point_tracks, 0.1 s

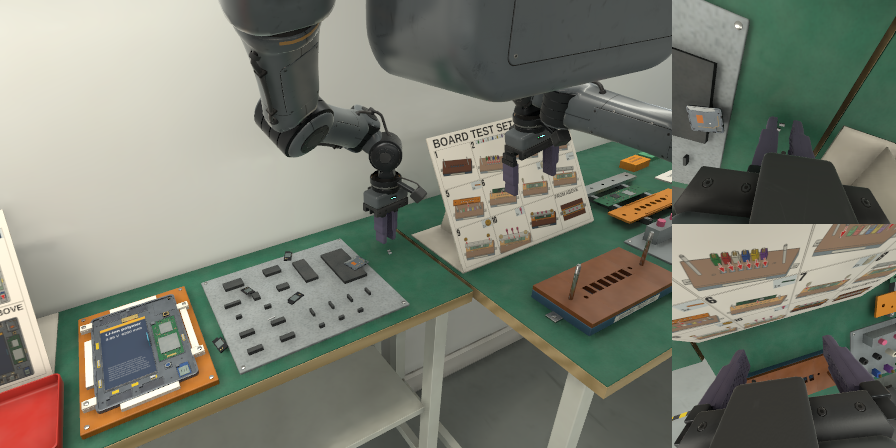R 415 -97 958, 23 79 57, 87 -43 24, 94. L 117 26 1061, 6 87 49, 80 -33 50, 18. Base. Camera 587, -6 -87 -49
0: (530.5, 126.2, 0.891)
1: (508.8, 188.4, 0.945)
2: (550.1, 166.9, 0.972)
10: (384.7, 188.0, 1.001)
11: (390.7, 231.3, 1.070)
12: (378.7, 236.9, 1.051)
base: (0.000, 0.000, 0.000)

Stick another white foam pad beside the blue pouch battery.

0: (530.7, 126.1, 0.891)
1: (509.1, 188.4, 0.945)
2: (550.3, 166.8, 0.972)
10: (384.6, 194.5, 1.007)
11: (390.9, 237.0, 1.076)
12: (378.7, 242.6, 1.058)
